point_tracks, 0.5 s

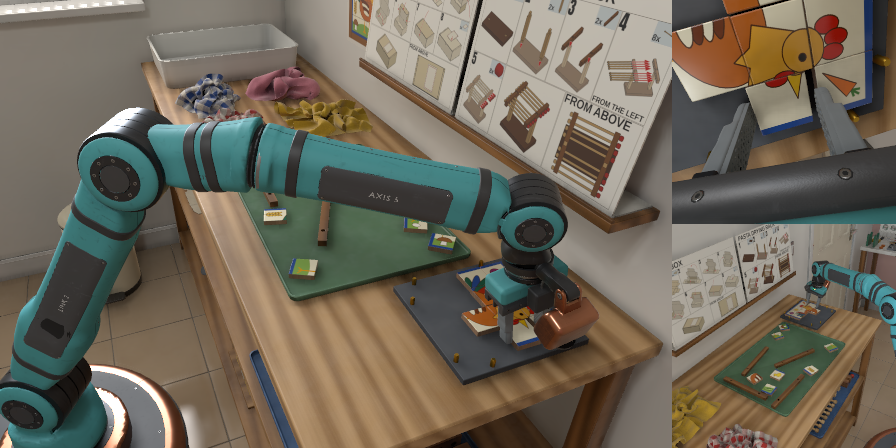R 294 162 872, 16 79 59, 92 -33 20, 52. Camera 646, 0 -84 -55
0: (525.7, 269.3, 0.802)
1: (502.7, 334.6, 0.865)
2: (541.7, 317.6, 0.880)

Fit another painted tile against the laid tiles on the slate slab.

0: (529.3, 268.3, 0.804)
1: (506.4, 333.5, 0.868)
2: (545.1, 316.5, 0.882)
